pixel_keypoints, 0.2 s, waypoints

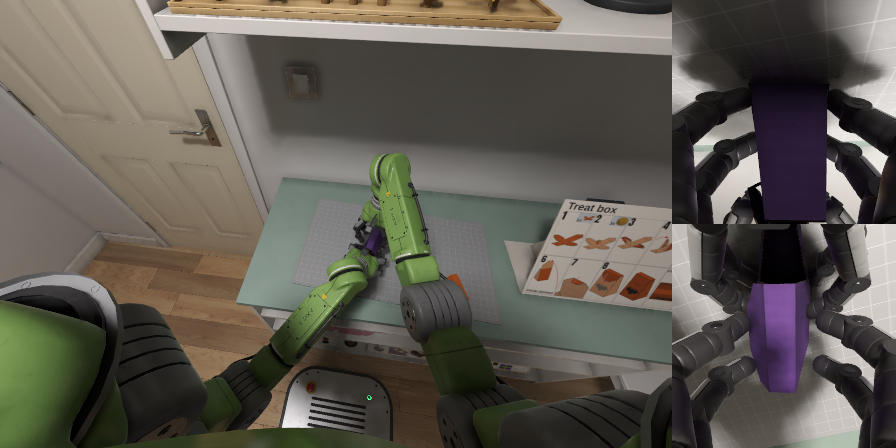R 115 45 756, -4 66 75, -90 -36 27, 44, tips 19 -30 146, 18 30 147, -18 30 146, -18 -30 147. L 104 105 786, 32 -6 95, -89 -38 27, 48, tips 18 35 146, 18 -29 146, -18 -24 145, -18 31 146. Base. Camera 1532, 0 -59 -81

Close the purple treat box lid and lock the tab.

R542481504544525505527516502t500500500i500500500m500500500r500501499 L523560501524543498539553503t500481496i500525493m500518494r500483496 B500500500
